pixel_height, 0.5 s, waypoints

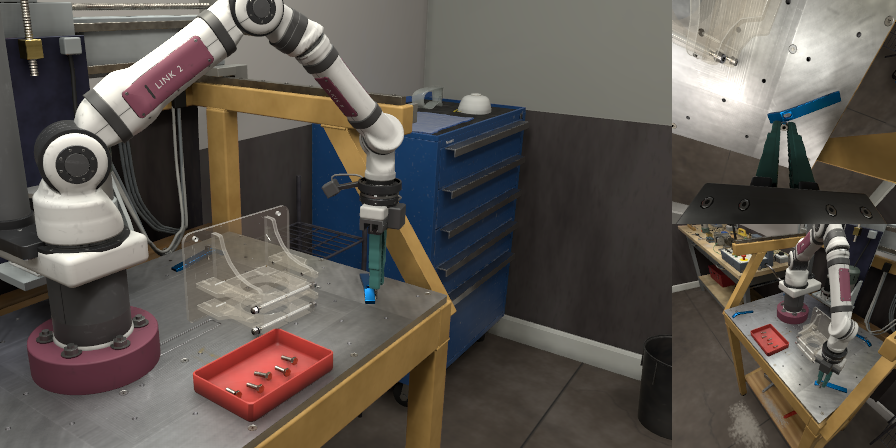R 73 448 1007, 0 100 0, 36 0 93, 9. Camera 483, 0 33 94, 100 -1 0

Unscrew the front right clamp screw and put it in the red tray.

R376278035500373500491
